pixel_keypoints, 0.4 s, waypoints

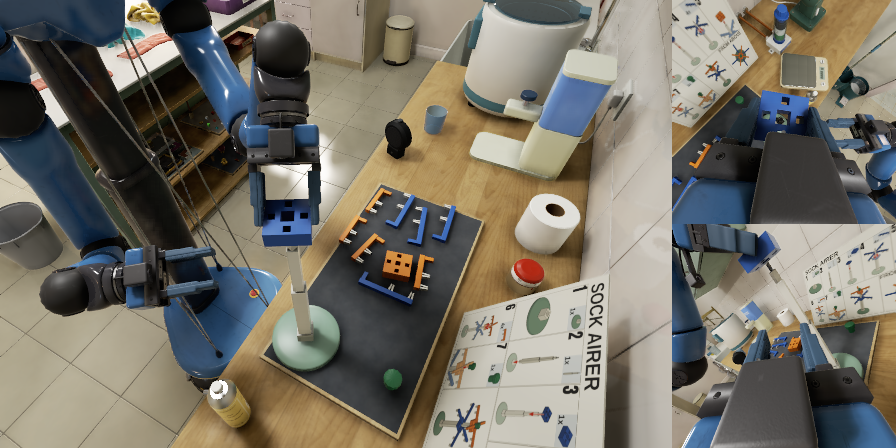R -213 73 615, 98 -16 6, 17 95 -27, 45. L -68 -10 519, 3 100 9, -100 3 -2, 66. Base. Camera 1832, 0 -65 -76

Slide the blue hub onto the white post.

R299583500 L455446659435557655480554653 B500500500
